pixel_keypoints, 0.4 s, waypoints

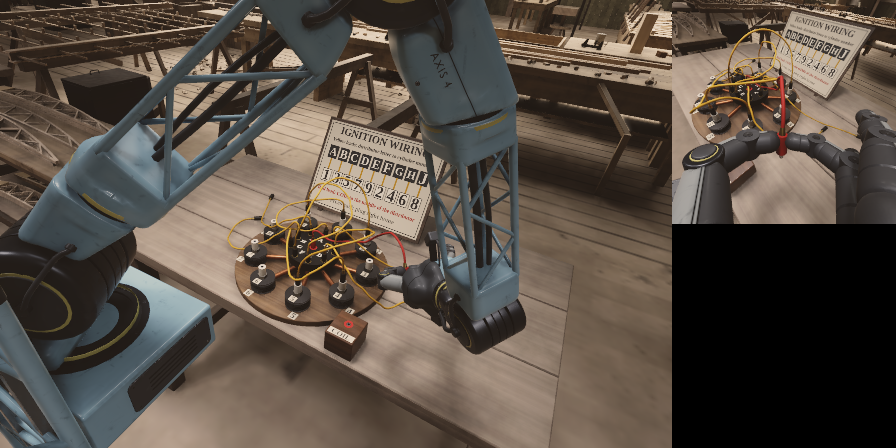R 147 96 824, -23 -12 97, 97 -12 21, 5, tips 0 -17 156, 30 101 174, 0 11 159, -30 99 175. Base. Camera 1621, 6 -82 -56

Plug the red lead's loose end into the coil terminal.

R541665560519601529527600528t500515492i500500500m500475483r500500500 B500500500
